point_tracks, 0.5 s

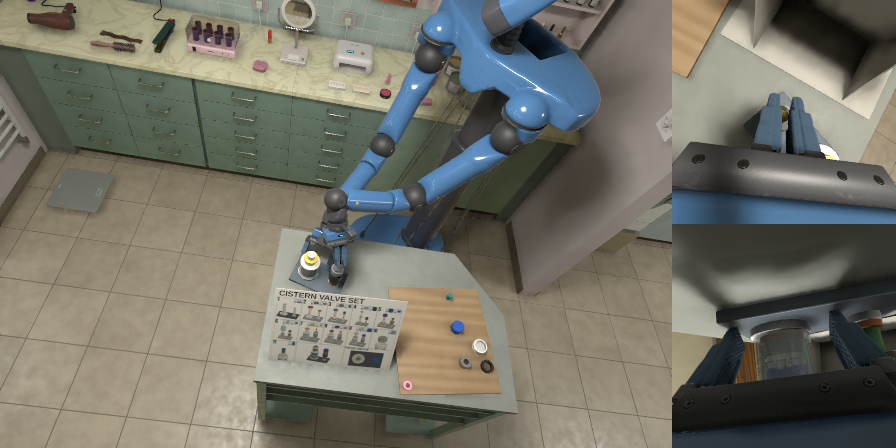R -79 142 1588, -37 91 17, 91 39 -10, 94. L 15 130 1427, 7 93 35, -94 18 -28, 12. Base. Camera 2287, 15 -54 -83
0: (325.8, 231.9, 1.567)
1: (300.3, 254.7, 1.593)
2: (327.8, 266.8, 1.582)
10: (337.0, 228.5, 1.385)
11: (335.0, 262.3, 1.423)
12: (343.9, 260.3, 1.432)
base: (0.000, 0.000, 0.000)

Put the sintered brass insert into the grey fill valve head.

0: (325.4, 233.1, 1.576)
1: (300.3, 255.7, 1.605)
2: (327.6, 267.7, 1.594)
10: (336.0, 230.0, 1.392)
11: (335.8, 263.2, 1.432)
12: (341.3, 262.0, 1.438)
